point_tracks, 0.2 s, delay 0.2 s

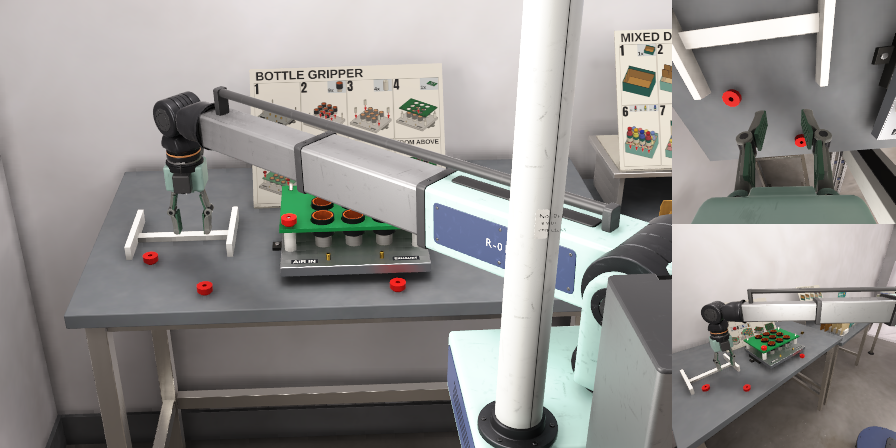R -275 3 1770, 3 88 48, 100 0 -6, 45. Camera 923, -3 -88 -48
0: (184.6, 167.6, 1.713)
1: (174.8, 224.4, 1.772)
2: (208.1, 224.3, 1.768)

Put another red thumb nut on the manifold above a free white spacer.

0: (152.1, 174.6, 1.726)
1: (143.4, 235.5, 1.769)
2: (176.2, 225.8, 1.798)
